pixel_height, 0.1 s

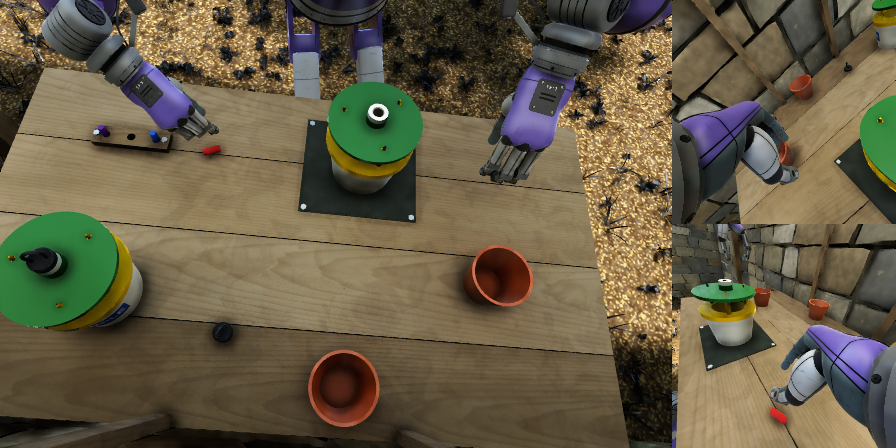R -177 628 437, 41 89 22, 58 -7 -81, 19, tips 15 22 124, 15 70 126, 7 43 74, -10 40 66. L 284 510 322, 0 100 0, 26 0 97, 44, tips 15 -17 124, 21 -76 125, 4 -76 125, -12 -77 122. Base. Camera 751, 8 93 36, 100 -9 0

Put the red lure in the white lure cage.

R199122112509514491501t500499500i500499499m500500500r500500500 L491153241500500500501t500500500i500500500m500500500r500500500 B500500500
